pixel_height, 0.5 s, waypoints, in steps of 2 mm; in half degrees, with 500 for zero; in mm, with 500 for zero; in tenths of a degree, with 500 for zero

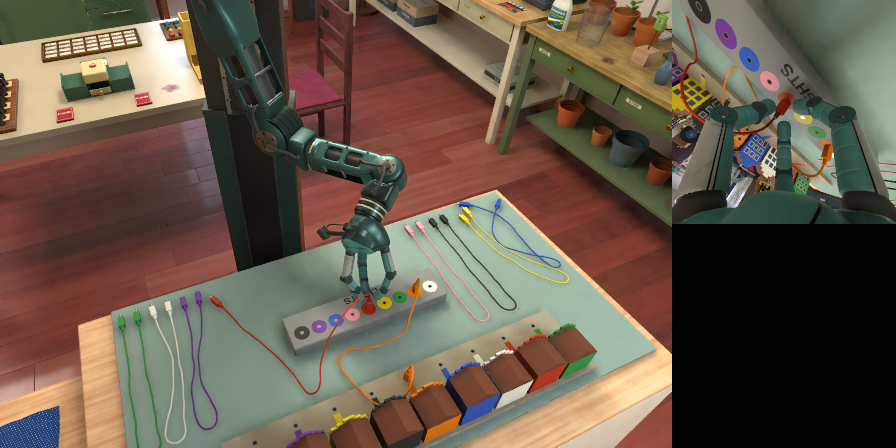R 66 785 609, 6 86 -50, 79 27 55, 25, tips 0 -20 153, 18 11 153, -17 10 153. Base. Camera 1708, 0 70 72, 100 0 0

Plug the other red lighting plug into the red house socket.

R358250511537484518500t500500500i500500500m499500499 B500500500
